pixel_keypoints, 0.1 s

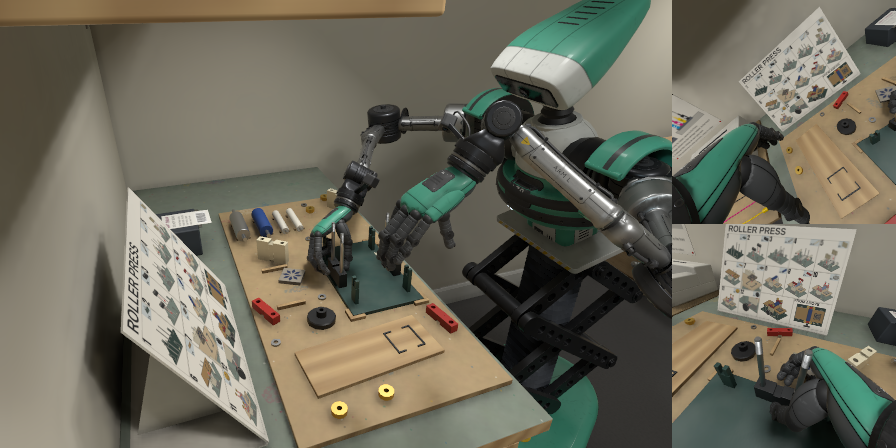R -2 96 1019, 18 98 -3, -93 16 -32, 32, tips 15 23 124, 24 70 125, 7 70 125, -10 41 64, -22 39 59. L 127 38 721, -1 88 48, 94 -16 31, 96, tips 15 12 123, 21 -106 124, 4 -106 125, -12 -107 122, -28 -104 102. Base. Camera 1415, 1 -88 -47

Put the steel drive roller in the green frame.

R488470500509547501484554499t500497500i500503500m500504500r500500502l501500501 L587429500 B500500500
